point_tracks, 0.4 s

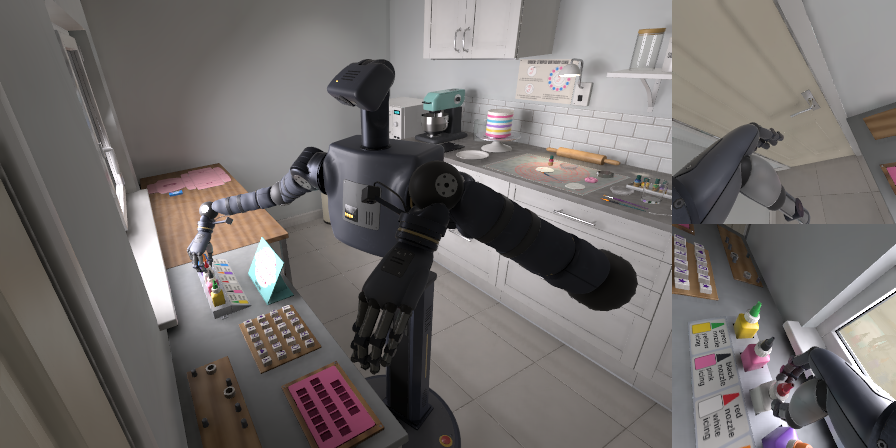R -507 169 1475, 7 90 44, -33 44 -84, 23, tips 14 28 124, 24 67 125, 6 66 125, -10 40 65, -21 39 59. L 71 158 548, 7 90 44, 67 -37 64, 96, tips 15 12 123, 21 -106 124, 4 -106 125, -13 -107 122, -28 -104 102. Base. Camera 860, -7 -90 -44
0: (198.8, 239.2, 1.423)
1: (209.3, 263.1, 1.493)
2: (202.5, 268.9, 1.457)
3: (0.014, 0.028, 0.124)
4: (0.024, 0.067, 0.125)
5: (0.006, 0.066, 0.125)
6: (-0.010, 0.040, 0.065)
7: (-0.021, 0.039, 0.059)
10: (382.3, 261.3, 0.496)
11: (405.5, 310.9, 0.586)
12: (358.6, 355.0, 0.511)
13: (0.015, 0.012, 0.123)
14: (0.021, -0.106, 0.124)
15: (0.004, -0.106, 0.125)
16: (-0.013, -0.107, 0.122)
17: (-0.028, -0.104, 0.102)
base: (0.000, 0.000, 0.000)

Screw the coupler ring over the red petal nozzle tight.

0: (199.1, 239.3, 1.423)
1: (209.4, 265.0, 1.481)
2: (202.6, 267.4, 1.468)
3: (0.018, 0.054, 0.115)
4: (0.022, 0.052, 0.121)
5: (0.006, 0.055, 0.120)
6: (-0.010, 0.040, 0.061)
7: (-0.021, 0.040, 0.055)
10: (382.4, 261.3, 0.496)
11: (405.6, 310.9, 0.586)
12: (358.7, 354.9, 0.511)
